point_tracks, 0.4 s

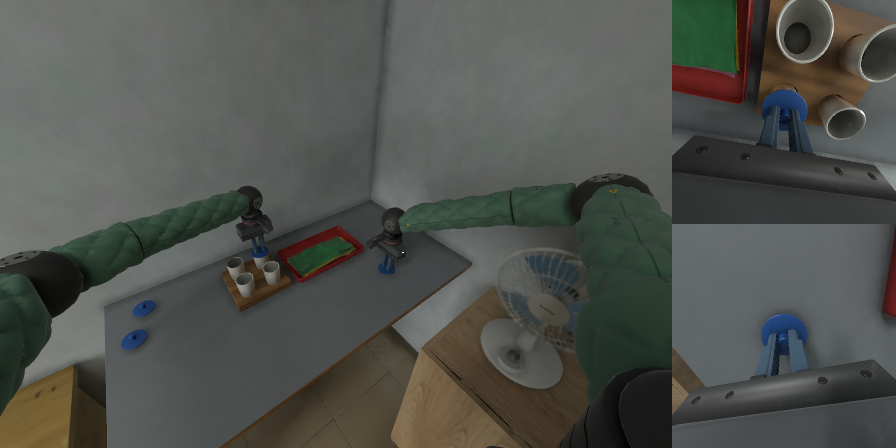R 194 158 1014, -1 81 58, -58 -48 66, 14. L -280 90 975, 0 81 59, -81 34 -47, 14. Base. Camera 743, 0 -81 -58
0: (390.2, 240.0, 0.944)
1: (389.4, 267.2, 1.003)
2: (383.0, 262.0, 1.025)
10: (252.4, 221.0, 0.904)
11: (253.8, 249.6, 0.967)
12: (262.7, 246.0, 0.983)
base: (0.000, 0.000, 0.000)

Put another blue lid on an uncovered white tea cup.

0: (390.2, 240.2, 0.944)
1: (389.0, 267.1, 1.004)
2: (383.4, 262.6, 1.024)
10: (252.5, 221.2, 0.906)
11: (251.5, 250.8, 0.963)
12: (265.0, 245.3, 0.988)
